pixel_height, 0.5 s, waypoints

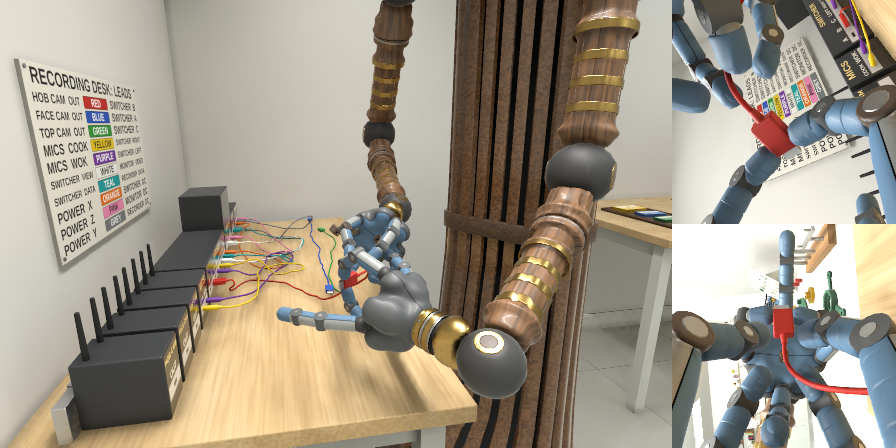R 43 261 705, -34 16 -93, 71 69 -15, 38, tips 0 -29 179, 29 0 179, 0 28 179, -29 0 179. L 3 271 650, -64 -8 77, 9 98 18, 16, tips 0 18 162, 115 0 177, 0 -18 162, -121 0 176. Base. Camera 436, -1 25 97, 100 3 0

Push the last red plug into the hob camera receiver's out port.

R351276168499496499496t500502500i497500499m500497499r503500499 L341280165503500497485t500494496i501500500m500508495r500500500 B500500500
